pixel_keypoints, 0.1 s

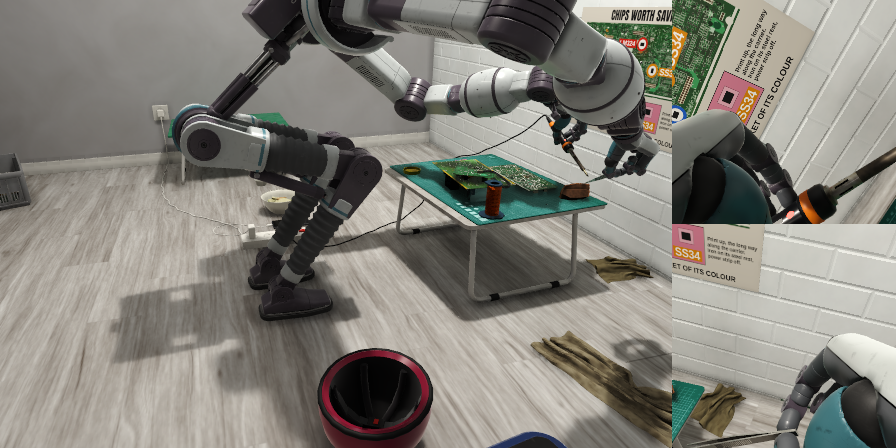R 707 -116 1272, -3 71 71, 98 -12 16, 0, tips 26 48 133, 29 65 135, 9 56 79. L 723 -272 1612, 8 60 80, -98 19 -5, 17, tips 22 -38 154, 32 -76 153, 5 -76 152. Base. Camera 843, -2 -92 -39

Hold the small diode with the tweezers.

R801370500775430499784429500t501507497i500493496m500500500 L737327500722371500729369500t500482495i500508498m500506497 B500500500
